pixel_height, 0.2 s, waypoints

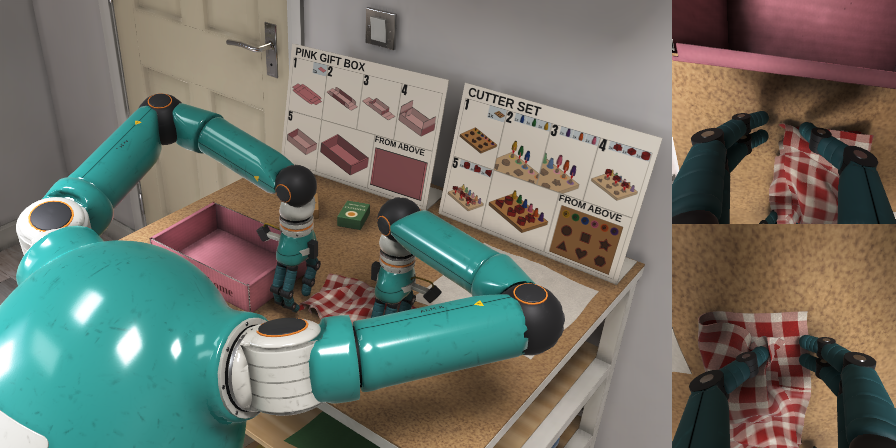R 104 877 1046, 0 100 0, -55 -1 -84, 33, tips 0 -26 145, 12 25 147, -12 24 147. L -69 867 1140, -1 100 0, 54 1 84, 34, tips 0 26 146, 12 -25 147, -12 -25 146. Base. Camera 897, 0 53 85, 100 0 0

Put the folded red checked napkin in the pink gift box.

R392328028500501499501t500500500i500500500m500500500 L297290039501500500501t500501500i500500500m500500500 B500500500
